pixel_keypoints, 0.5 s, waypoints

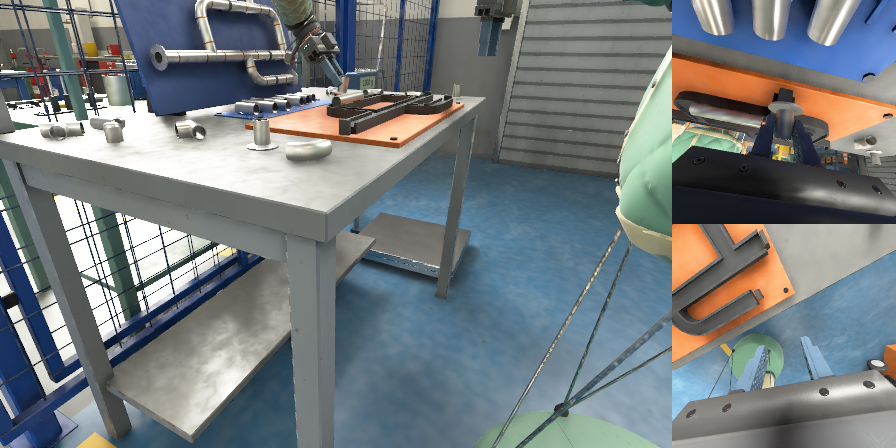R 371 -424 906, -1 90 43, 68 -31 66, 46. L 11 -379 982, 55 83 6, 47 -37 80, 24. Camera 943, 1 -90 -43

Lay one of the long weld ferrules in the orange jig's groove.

R659156500 L488193461506264473502265493
